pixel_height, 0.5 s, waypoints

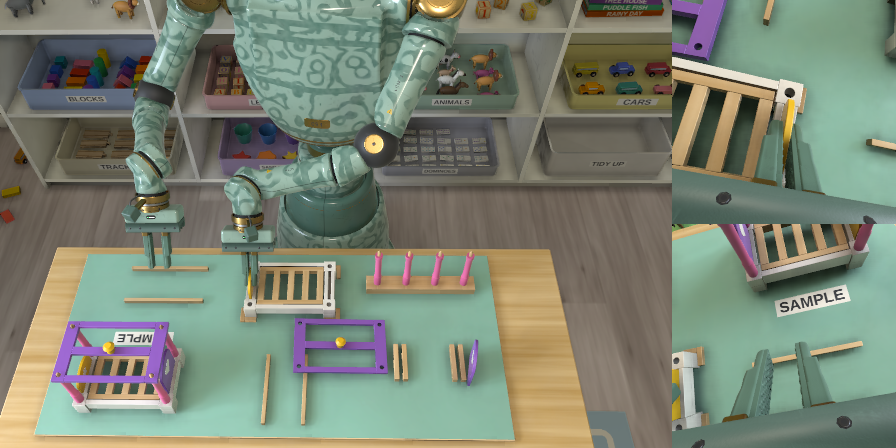R -392 1122 748, 0 82 -58, -100 1 1, 23. L -209 1202 752, -1 81 -59, -100 0 1, 5. Base. Camera 1273, -1 80 60, 100 2 0

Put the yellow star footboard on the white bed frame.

R159261150 L250279069500500500517 B500500500
